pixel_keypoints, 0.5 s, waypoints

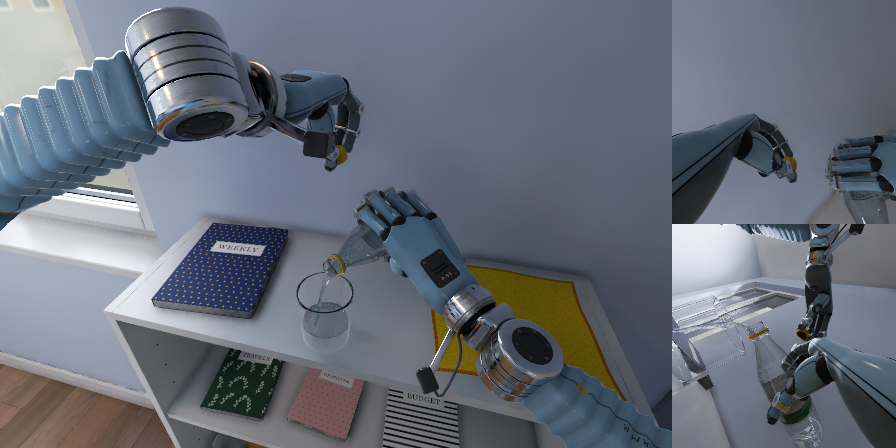R 66 21 547, -20 0 98, -51 -86 -10, 59, tips 16 50 129, 25 124 127, 6 126 128, -11 125 122, -27 121 106. L -1 -99 473, 11 63 77, -42 73 -54, 23, tips 18 -72 128, 25 -109 128, 7 -112 128, -11 -105 123, -28 -108 106. Camera 443, 0 -83 -56

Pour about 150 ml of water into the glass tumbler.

R571522496551544496531491498t500515499i499486499m500491498r500497500l500501500 L486258499493399508502379491t501488496i499508499m500507498r500500500l500499500
